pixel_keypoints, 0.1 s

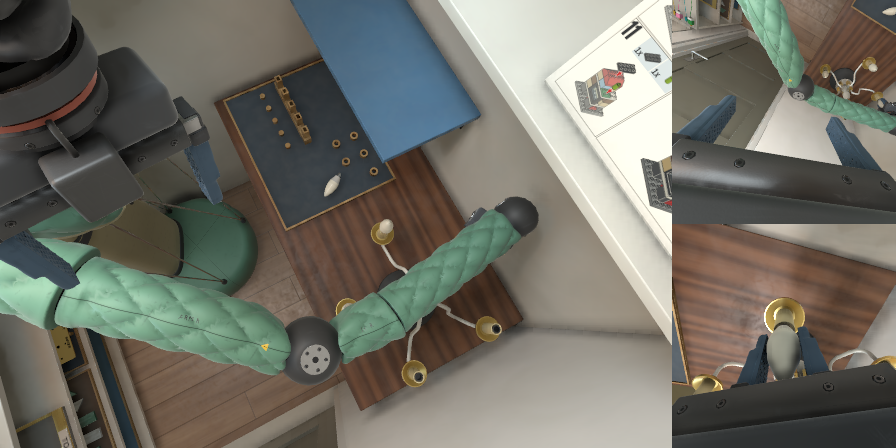R 369 38 981, -4 25 97, 79 60 -12, 34. L -152 2 287, -5 51 86, 76 -54 36, 110. Base. Camera 1215, 2 -24 -97

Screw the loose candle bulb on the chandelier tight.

R658504500627508501649532499 L207320501378440500218574500
